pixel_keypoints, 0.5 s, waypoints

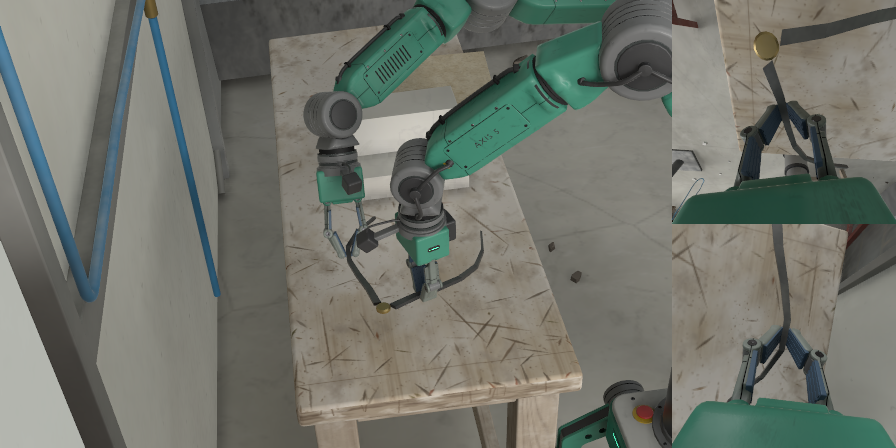R 20 42 1589, 11 98 17, -99 11 1, 8. L 132 97 1485, 9 76 64, -39 -57 73, 10. Camera 1147, -9 -76 -64

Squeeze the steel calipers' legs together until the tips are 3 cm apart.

R528425497536537496524537498 L584504500583588497590601502
